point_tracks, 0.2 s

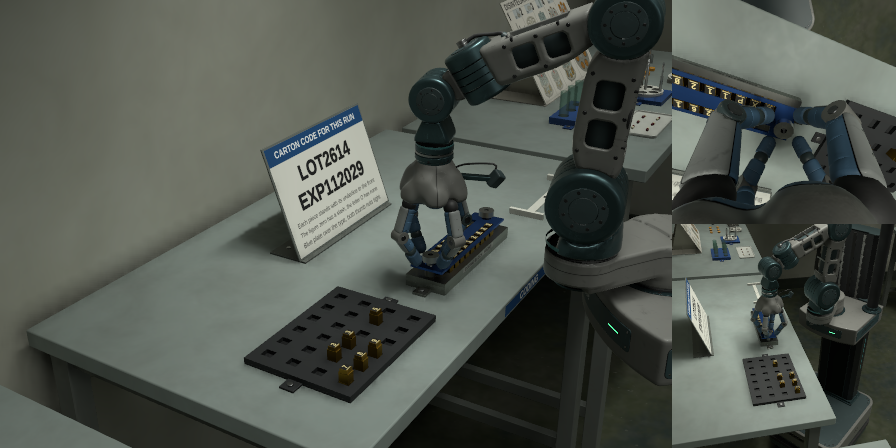R 155 44 1416, 2 91 42, -86 23 -45, 41, tips 0 -30 157, 30 0 157, 0 30 157, -30 0 158. Base. Camera 1604, -3 -91 -42
0: (432.4, 181.4, 1.366)
1: (445.5, 245.6, 1.430)
2: (415.0, 254.8, 1.402)
3: (0.000, -0.030, 0.157)
4: (0.030, 0.000, 0.157)
5: (0.000, 0.030, 0.157)
6: (-0.030, 0.000, 0.158)
base: (0.000, 0.000, 0.000)

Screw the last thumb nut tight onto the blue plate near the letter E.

0: (432.2, 181.4, 1.366)
1: (438.9, 242.9, 1.440)
2: (421.4, 257.5, 1.394)
3: (0.000, -0.031, 0.157)
4: (0.031, 0.000, 0.157)
5: (0.000, 0.031, 0.157)
